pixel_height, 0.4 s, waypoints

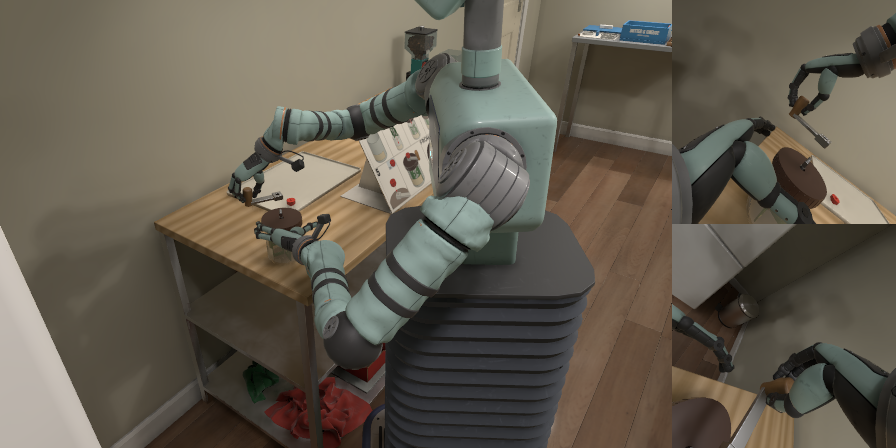R -231 579 1068, -14 95 28, -91 -1 -42, 16, tips 13 25 104, 20 53 105, 5 54 105. L -139 640 1035, 2 14 99, 100 0 -2, 81, tips 13 30 91, 17 -108 92, 4 -109 92. Base. Camera 779, -2 53 85, 100 4 0

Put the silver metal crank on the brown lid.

R248198191500499499486t501510497i499494498m501496499 L287222139t500501500i500500500m500500500 B500500500
